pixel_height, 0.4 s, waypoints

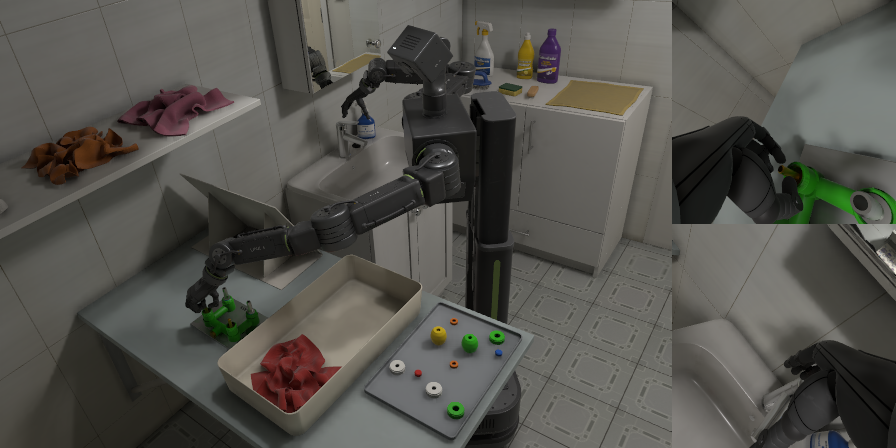R -20 831 1969, 0 100 0, -90 0 43, 81, tips 13 -10 103, 18 89 104, 3 90 105, -11 90 102, -24 88 86. L -467 976 1109, 0 100 0, 98 0 22, 9, tips 14 -24 91, 15 -54 92, 5 -36 59, -8 -34 51, -18 -33 47. Base. Camera 1038, -6 55 83, 99 11 0

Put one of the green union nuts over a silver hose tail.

R355115206500500500500t500500500 L204308067500500500501t500500500i500499500m500500503r500500502l500500503 B500500500
